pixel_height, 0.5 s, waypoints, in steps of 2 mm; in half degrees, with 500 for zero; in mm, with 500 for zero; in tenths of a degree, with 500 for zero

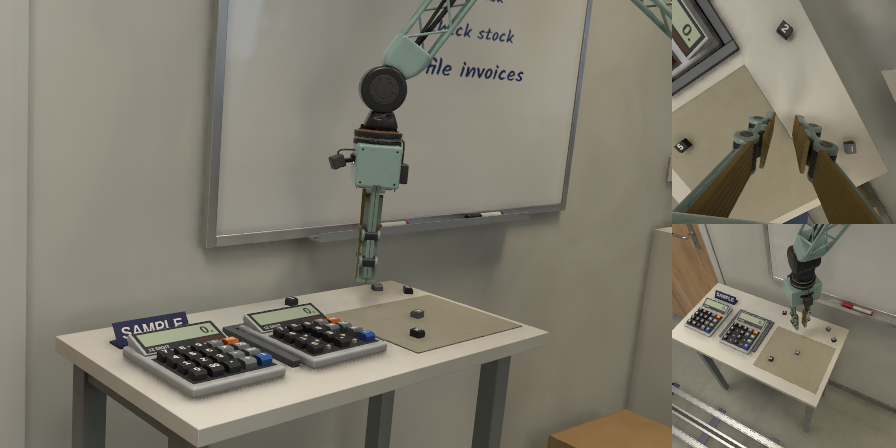R 86 375 1546, -1 100 -1, -5 1 100, 28. Base. Camera 1248, 1 19 98, 100 -8 0

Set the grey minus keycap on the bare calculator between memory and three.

R375265429501606499500 B499500500
